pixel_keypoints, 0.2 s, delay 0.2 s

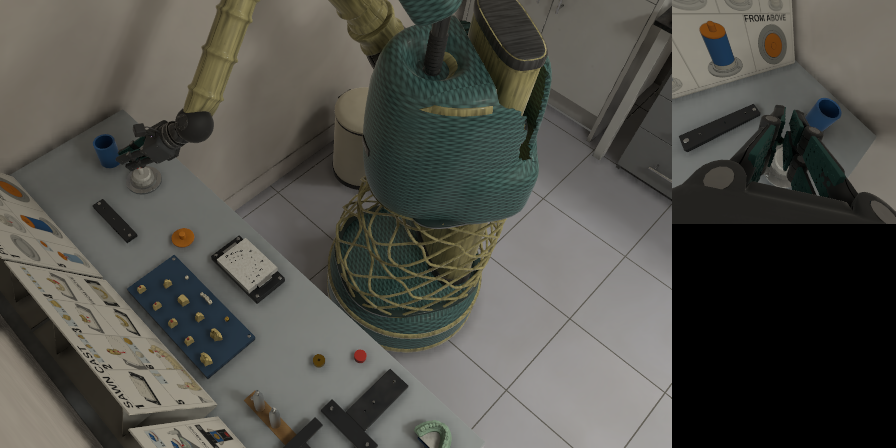R -511 -161 1594, -81 29 51, 6 -82 57, 9. Base. Camera 1361, 3 -57 -82

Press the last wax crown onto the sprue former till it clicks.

R329369507295399509297390506 B500500500
